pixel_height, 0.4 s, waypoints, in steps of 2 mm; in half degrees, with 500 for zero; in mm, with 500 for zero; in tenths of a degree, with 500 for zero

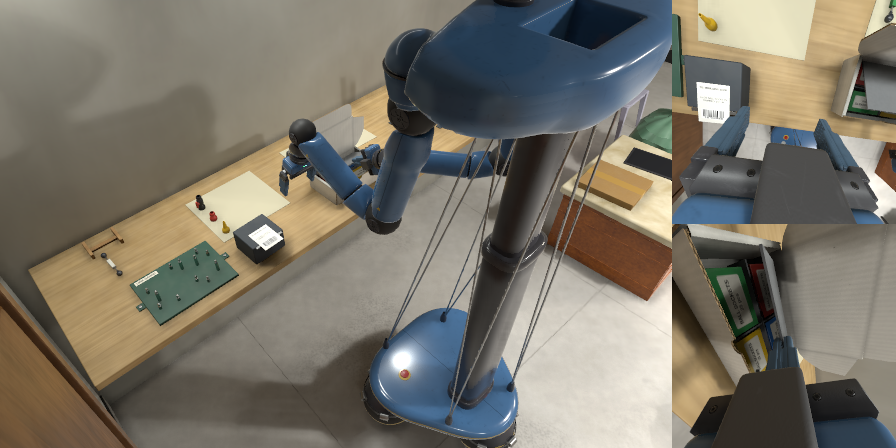R 29 1059 1394, -58 50 64, -33 -87 37, 2. L -163 975 1178, -17 97 20, 76 0 65, 94. Base. Camera 2049, -3 70 71, 100 4 0

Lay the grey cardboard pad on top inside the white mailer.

R356159495500500500540 L296182537500500499500 B500500500
